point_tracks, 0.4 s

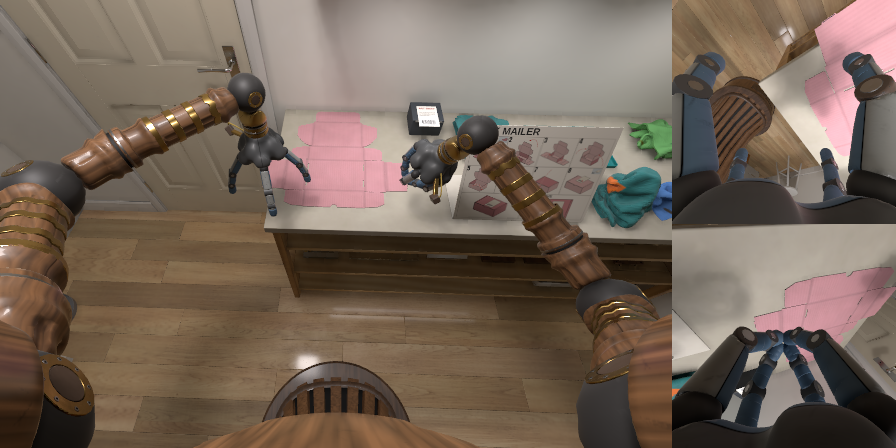R 218 -142 928, -31 17 94, -57 -82 -4, 5, tips 0 -14 178, 11 -1 179, -1 11 179, -12 -2 179. L -195 -121 911, 2 61 79, -20 -78 60, 195, tips 0 110 179, 110 0 179, 0 -110 179, -110 0 179. Base. Head 0 58. Camera 1678, 0 -53 -85
0: (431.3, 161.4, 0.815)
1: (409.7, 179.1, 0.928)
2: (405.1, 172.4, 0.927)
3: (0.000, -0.014, 0.178)
4: (0.011, -0.001, 0.179)
5: (-0.001, 0.011, 0.179)
6: (-0.012, -0.002, 0.179)
10: (260.8, 149.8, 0.816)
11: (266.9, 158.4, 0.975)
12: (271.9, 209.3, 0.847)
13: (0.000, 0.110, 0.179)
14: (0.110, 0.000, 0.179)
15: (0.000, -0.110, 0.179)
16: (-0.110, 0.000, 0.179)
base: (0.000, 0.000, 0.000)
head: (-0.001, 1.011)

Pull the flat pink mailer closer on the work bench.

0: (415.2, 133.7, 0.885)
1: (396.2, 151.8, 0.998)
2: (392.8, 146.7, 0.997)
3: (0.000, -0.011, 0.177)
4: (0.006, -0.002, 0.177)
5: (-0.001, 0.007, 0.176)
6: (-0.007, -0.002, 0.176)
10: (272.4, 133.6, 0.893)
11: (277.8, 143.1, 1.053)
12: (280.3, 188.9, 0.926)
